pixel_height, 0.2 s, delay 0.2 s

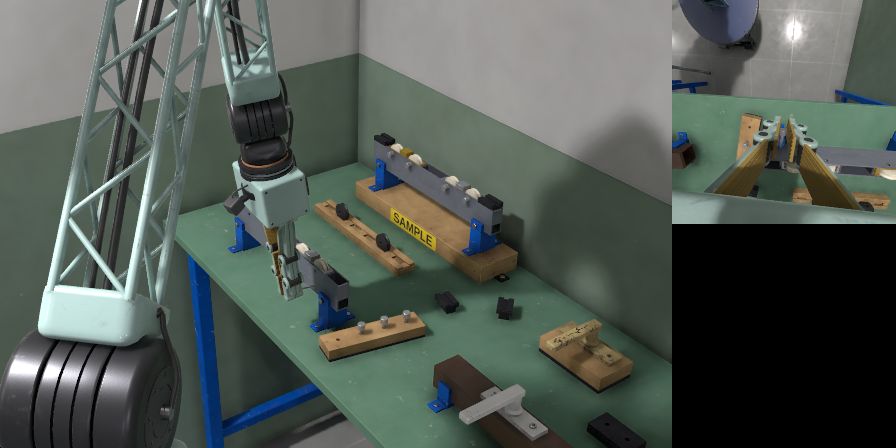R -84 881 1303, 12 99 5, -48 1 88, 12. Base. Camera 991, 0 50 86, 100 0 0

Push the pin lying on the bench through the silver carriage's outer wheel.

R285274114502490499488 B500500500
